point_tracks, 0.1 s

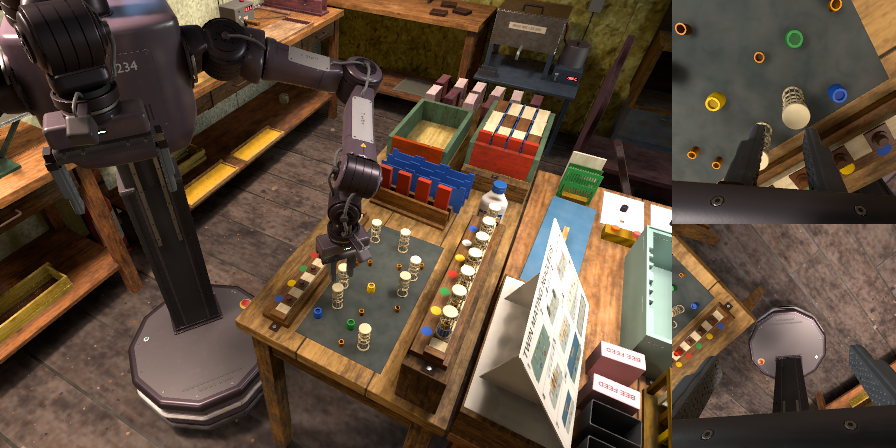R -292 -44 588, -2 74 68, -90 28 -33, 110. L 12 115 996, -3 74 68, -93 23 -29, 32. Base. Camera 864, 2 -74 -68
0: (93.0, 111.8, 0.507)
1: (172.8, 179.5, 0.610)
2: (72.7, 203.3, 0.567)
10: (342.1, 235.6, 0.915)
11: (329.8, 275.2, 0.988)
12: (350.5, 269.2, 1.003)
base: (0.000, 0.000, 0.000)

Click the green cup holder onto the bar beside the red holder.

0: (92.6, 111.7, 0.507)
1: (172.4, 179.4, 0.610)
2: (72.3, 203.1, 0.567)
10: (349.0, 256.4, 0.893)
11: (336.0, 294.8, 0.968)
12: (357.5, 289.4, 0.981)
